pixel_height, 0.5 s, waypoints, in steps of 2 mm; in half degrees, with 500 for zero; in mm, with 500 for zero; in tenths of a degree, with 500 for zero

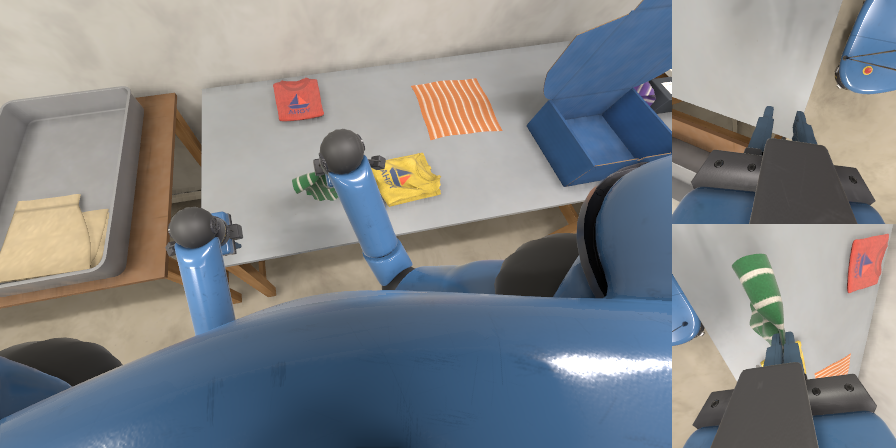R -8 576 396, -9 89 44, -18 -45 88, 6. L -265 668 248, -5 96 26, 20 27 -94, 30. Base. Camera 1594, 0 92 40, 100 0 0

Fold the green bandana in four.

R332171509500500500499 L233238464500500501500 B499499500
